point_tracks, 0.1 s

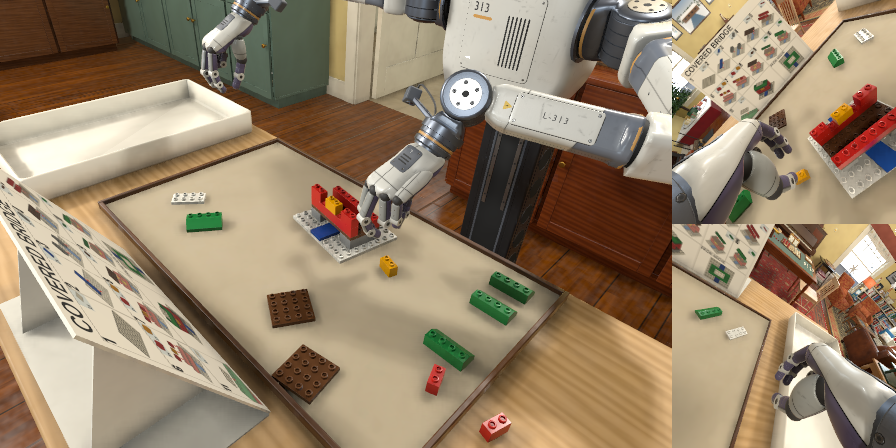R -231 -301 978, -3 80 59, -86 29 -43, 17, tips 15 30 124, 24 63 125, 7 63 125, -10 40 66, -21 39 60. L 79 0 725, -3 81 59, 89 -25 39, 27, tips 15 -26 124, 24 -68 125, 7 -68 125, -10 -40 66, -21 -39 59. Base. Camera 519, 3 -81 -59
0: (220.5, 23.6, 0.907)
1: (235.6, 81.7, 0.986)
2: (218.9, 84.4, 0.970)
3: (0.015, 0.030, 0.124)
4: (0.024, 0.063, 0.125)
5: (0.007, 0.063, 0.125)
6: (-0.010, 0.040, 0.066)
7: (-0.021, 0.039, 0.060)
10: (392.4, 155.7, 0.655)
11: (396.8, 219.6, 0.734)
12: (371.8, 227.0, 0.716)
13: (0.015, -0.026, 0.124)
14: (0.024, -0.068, 0.125)
15: (0.007, -0.068, 0.125)
16: (-0.010, -0.040, 0.066)
17: (-0.021, -0.039, 0.059)
base: (0.000, 0.000, 0.000)

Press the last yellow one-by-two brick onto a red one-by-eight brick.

0: (220.2, 23.8, 0.907)
1: (235.3, 81.8, 0.987)
2: (218.6, 84.5, 0.971)
5: (0.007, 0.063, 0.126)
6: (-0.010, 0.041, 0.065)
10: (397.5, 178.1, 0.663)
11: (401.8, 239.0, 0.742)
12: (376.8, 246.5, 0.725)
